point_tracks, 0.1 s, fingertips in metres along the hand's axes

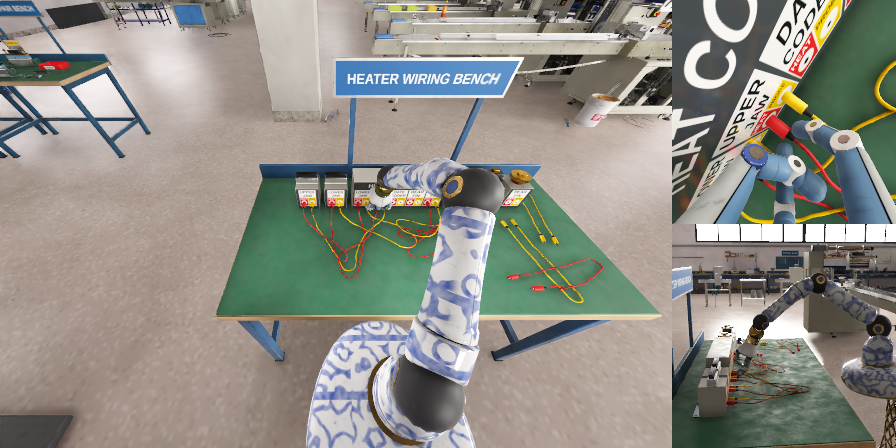R 171 -81 947, 2 26 96, 2 96 -26, 26, tips 0 27 99, 16 9 147, -14 9 147. Base. Head 0 49. Camera 711, 0 -66 -75
0: (380.5, 192.7, 0.832)
1: (375.0, 198.8, 0.953)
2: (375.8, 208.9, 0.941)
3 thumb: (0.000, 0.027, 0.099)
4 index: (0.016, 0.009, 0.147)
5 middle: (-0.014, 0.009, 0.147)
base: (0.000, 0.000, 0.000)
head: (0.000, 0.851)

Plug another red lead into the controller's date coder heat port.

0: (380.7, 192.4, 0.827)
1: (375.2, 198.6, 0.949)
2: (376.0, 208.8, 0.937)
3 thumb: (0.000, 0.028, 0.100)
4 index: (0.016, 0.010, 0.147)
5 middle: (-0.015, 0.009, 0.147)
